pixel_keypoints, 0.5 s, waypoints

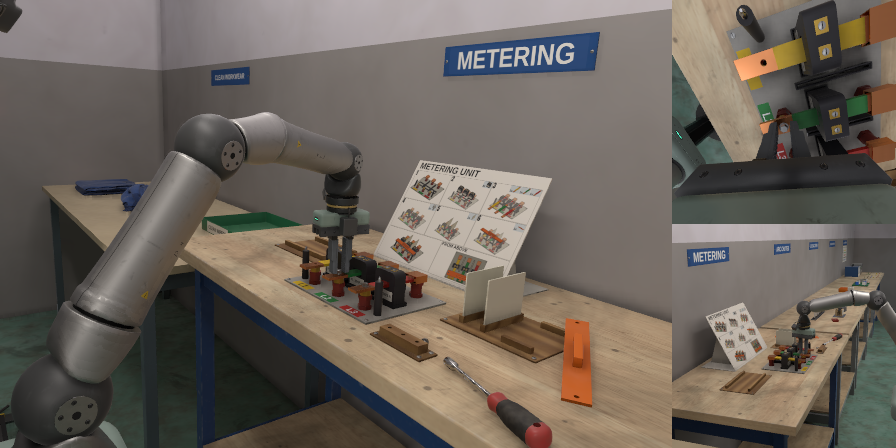R 7 91 1109, -4 98 21, 91 -5 42, 17. Base. Camera 385, 4 -98 -21

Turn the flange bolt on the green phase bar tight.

R505479500501565491503558509 B500500500
